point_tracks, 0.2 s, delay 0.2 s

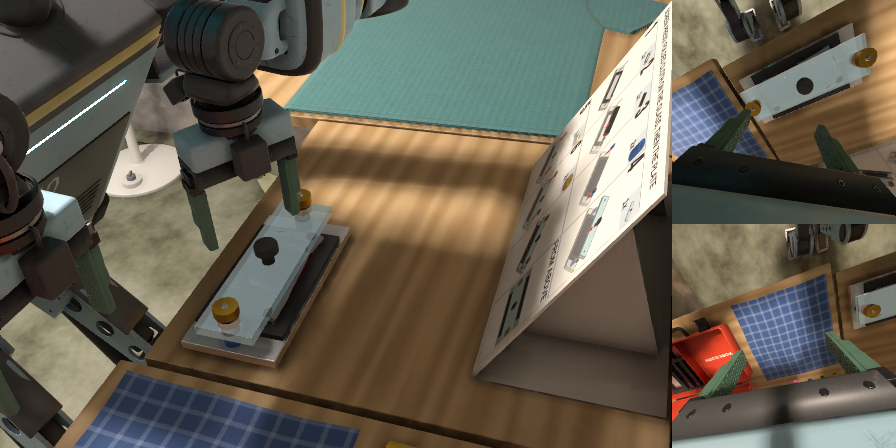R -234 102 638, 9 79 60, 42 -58 70, 110. L -92 -5 832, 10 80 60, 85 -38 37, 89. Camera 635, -9 -79 -60
0: (2.9, 231.8, 0.566)
1: (-3.4, 403.3, 0.593)
2: (103.3, 295.1, 0.684)
10: (230.6, 121.5, 0.761)
11: (293.7, 199.8, 0.853)
12: (204.4, 237.9, 0.812)

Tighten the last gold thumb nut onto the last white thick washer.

0: (2.9, 232.0, 0.566)
1: (-3.6, 403.4, 0.593)
2: (103.2, 295.3, 0.684)
10: (267.3, 72.2, 0.781)
11: (320.1, 146.4, 0.887)
12: (243.5, 196.8, 0.820)
